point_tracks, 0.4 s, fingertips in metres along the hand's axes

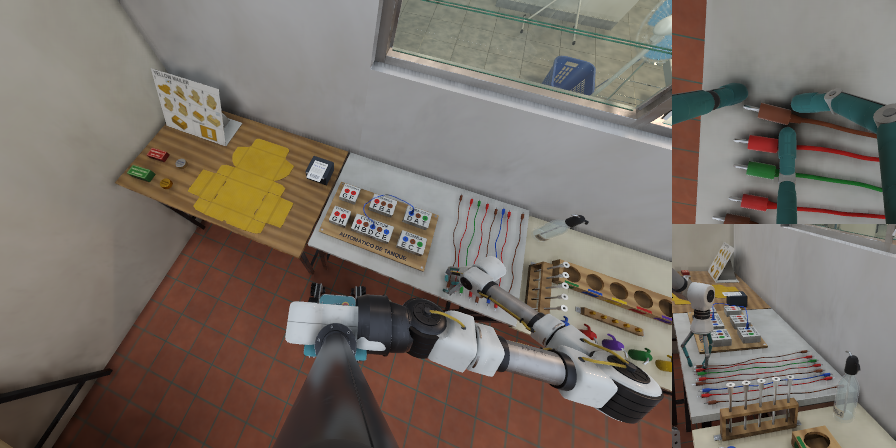R 522 272 1067, -2 39 92, 65 -69 30, 36, tips 0 -41 199, 15 5 199, -13 11 199. Base. Camera 1107, -1 -36 -93
0: (462.0, 277.5, 0.956)
1: (445.4, 286.8, 1.058)
2: (451.5, 277.3, 1.075)
3 thumb: (0.000, -0.041, 0.199)
4 index: (0.015, 0.005, 0.199)
5 middle: (-0.013, 0.011, 0.199)
base: (0.000, 0.000, 0.000)

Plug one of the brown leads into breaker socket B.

0: (463.4, 277.4, 0.948)
1: (446.3, 286.5, 1.051)
2: (452.7, 277.6, 1.067)
4 index: (0.013, 0.008, 0.200)
5 middle: (-0.013, 0.007, 0.200)
